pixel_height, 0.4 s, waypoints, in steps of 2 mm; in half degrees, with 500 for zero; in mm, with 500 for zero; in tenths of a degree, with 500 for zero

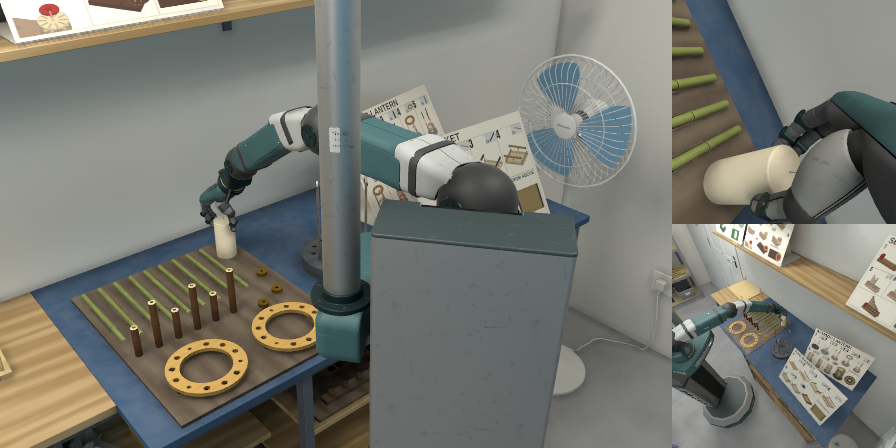R -291 817 1490, 14 97 22, -84 0 53, 42, tips 15 16 124, 23 74 125, 6 74 125. Base. Camera 1764, -1 48 88, 100 2 0

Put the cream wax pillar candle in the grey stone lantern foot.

R224197509500501500485t502524494i499487497m500487496 B500500500
